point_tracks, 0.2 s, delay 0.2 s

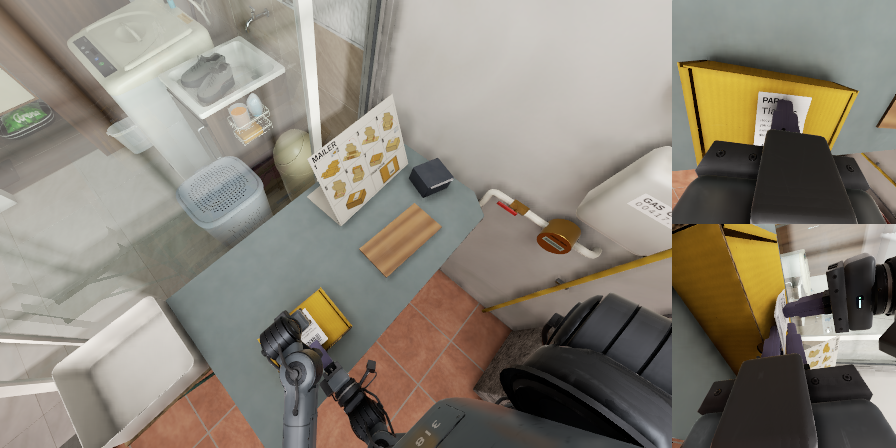R -56 345 737, -63 -58 53, -14 -58 -80, 11. L -112 288 770, 3 21 98, 75 -65 12, 0. Base. Camera 1786, 0 -45 -89
0: (342.7, 385.0, 0.674)
1: (316.2, 347.5, 0.750)
2: (314.0, 345.2, 0.725)
10: (288.1, 329.5, 0.652)
11: (299.1, 319.4, 0.771)
12: (293.8, 324.2, 0.769)
base: (0.000, 0.000, 0.000)

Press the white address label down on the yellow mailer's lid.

0: (354.7, 400.9, 0.652)
1: (326.2, 360.7, 0.728)
2: (324.3, 358.8, 0.703)
10: (288.2, 329.9, 0.654)
11: (299.2, 319.8, 0.772)
12: (293.9, 324.6, 0.770)
